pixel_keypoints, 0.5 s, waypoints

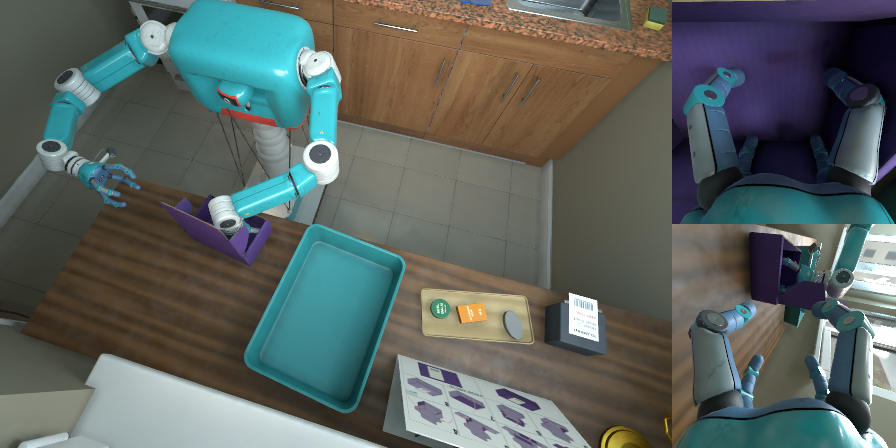R -620 -101 963, 88 45 14, 0 31 -95, 81, tips 0 -47 123, 46 0 123, 0 47 123, -47 0 123. L -301 58 1043, -5 41 91, 94 -29 18, 104, tips 0 59 123, 59 0 123, 0 -59 123, -59 0 123. Base. Camera 991, 1 -41 -91

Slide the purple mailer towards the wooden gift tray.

R252419500302443504279454495t500500500i500500500m500500500r501500500 L407510498432524498397539500t500499500i500500500m500500500r496500499 B500500500
